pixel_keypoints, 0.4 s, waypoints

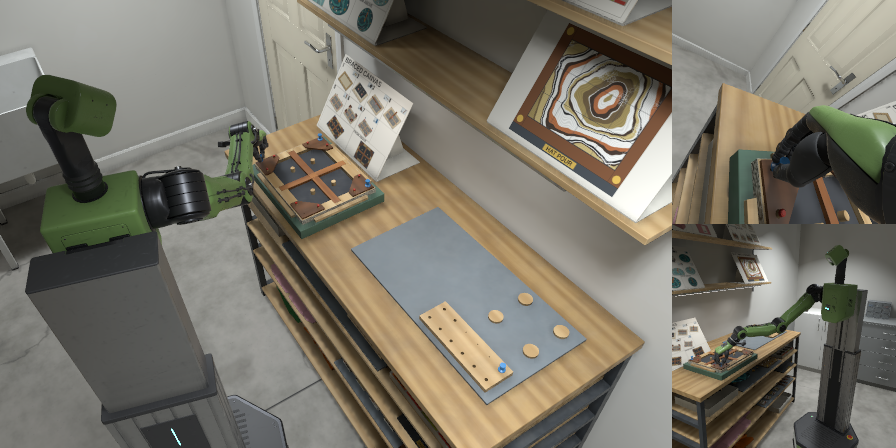R -267 -235 1992, 18 65 74, 4 -76 65, 1, tips 15 38 124, 24 54 126, 6 54 125, -10 42 57. Base. Camera 1294, -6 -72 -70

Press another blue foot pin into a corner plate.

R413361502423402503424399500t500508498i499496498m500496499r500500500 B500500501
